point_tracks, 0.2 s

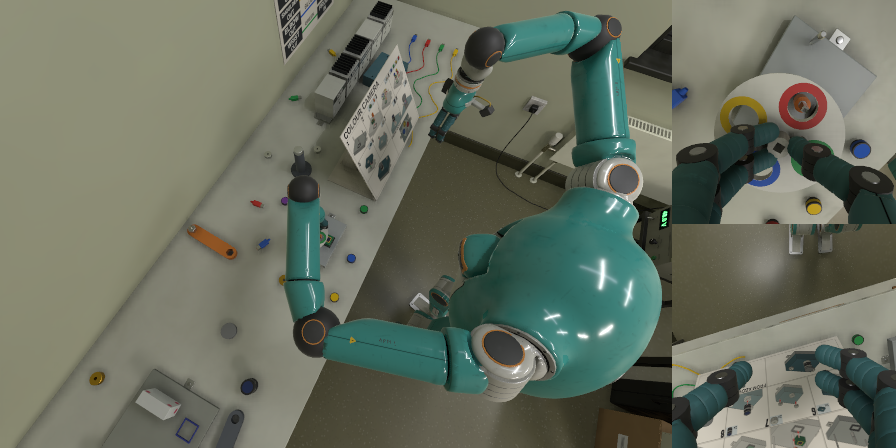R 290 -256 828, -1 39 92, -65 70 -30, 50, tips 0 -34 146, 12 33 147, -12 33 147. L -76 19 909, -1 39 92, 100 -5 4, 6, tips 0 11 145, 12 -12 146, -12 -13 146. Base. Camera 969, 2 -39 -92
0: (460.8, 92.2, 0.717)
1: (450.5, 119.4, 0.838)
2: (436.3, 135.2, 0.817)
3: (0.000, -0.034, 0.146)
4: (0.012, 0.033, 0.147)
5: (-0.012, 0.033, 0.147)
10: (306.4, 212.0, 0.799)
11: (313.7, 229.2, 0.910)
12: (304.8, 229.6, 0.909)
13: (0.000, 0.011, 0.145)
14: (0.012, -0.012, 0.146)
15: (-0.012, -0.013, 0.146)
base: (0.000, 0.000, 0.000)

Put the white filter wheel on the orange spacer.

0: (460.8, 92.3, 0.717)
1: (450.6, 119.4, 0.838)
2: (436.3, 135.3, 0.817)
10: (306.5, 212.0, 0.800)
11: (312.8, 229.2, 0.911)
12: (306.0, 229.5, 0.910)
13: (0.000, -0.003, 0.138)
14: (0.012, -0.001, 0.142)
15: (-0.012, 0.001, 0.141)
